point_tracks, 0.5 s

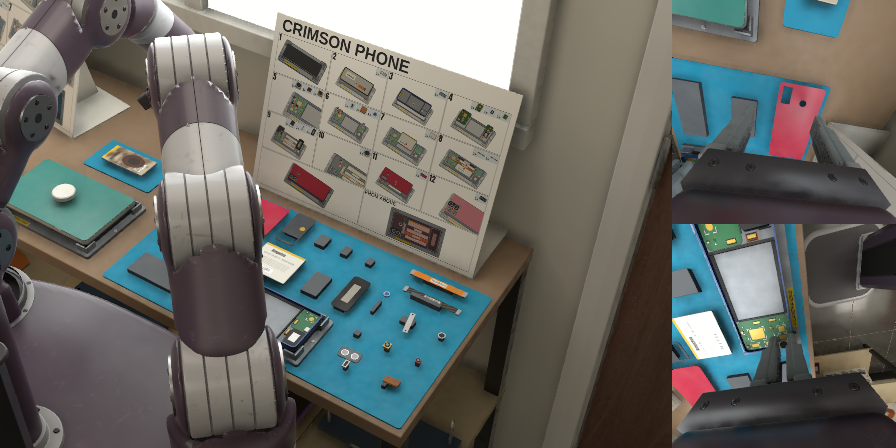R -177 96 1409, -1 74 67, -54 56 -63, 13. L -211 -74 1564, -1 74 67, 54 -56 62, 78. Base. Camera 1066, 1 -74 -67
0: (206.4, 228.4, 1.328)
1: (220.1, 282.3, 1.419)
2: (206.3, 295.9, 1.399)
10: (198.0, 116.5, 1.483)
11: (223.2, 161.1, 1.594)
12: (185.1, 193.5, 1.533)
base: (0.000, 0.000, 0.000)

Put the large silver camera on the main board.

0: (207.3, 230.1, 1.331)
1: (219.8, 284.5, 1.421)
2: (207.6, 296.5, 1.403)
10: (198.1, 116.5, 1.483)
11: (223.2, 161.1, 1.594)
12: (185.2, 193.5, 1.533)
